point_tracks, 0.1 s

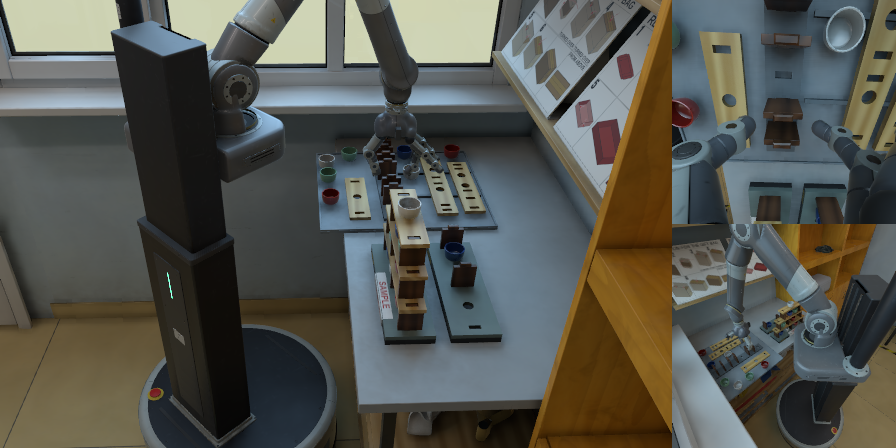R 158 -155 1788, 0 82 58, 100 -2 4, 67, tips 0 -46 176, 30 124 157, 0 44 178, -30 124 157. Base. Camera 1015, 1 -82 -58
0: (394.2, 128.3, 1.719)
1: (376.2, 167.6, 1.787)
2: (407.4, 166.9, 1.790)
3: (0.000, -0.046, 0.176)
4: (0.030, 0.124, 0.157)
5: (0.000, 0.044, 0.178)
6: (-0.030, 0.124, 0.157)
base: (0.000, 0.000, 0.000)

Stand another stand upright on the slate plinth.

0: (393.6, 128.2, 1.722)
1: (375.5, 167.4, 1.790)
2: (407.0, 166.7, 1.793)
3: (0.000, -0.047, 0.176)
5: (0.000, 0.045, 0.178)
6: (-0.030, 0.125, 0.157)
